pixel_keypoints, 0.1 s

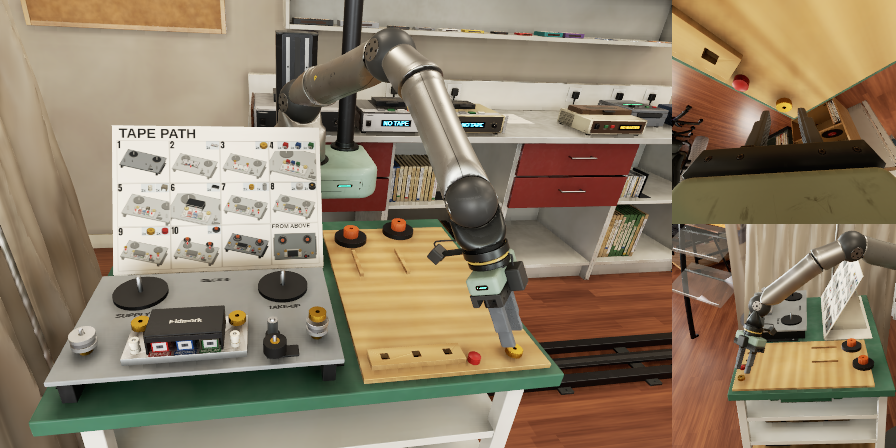R 282 172 703, 34 92 18, 55 -35 76, 39. Base. Camera 509, 5 -89 -45

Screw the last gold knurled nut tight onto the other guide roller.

R654567503 B500500500
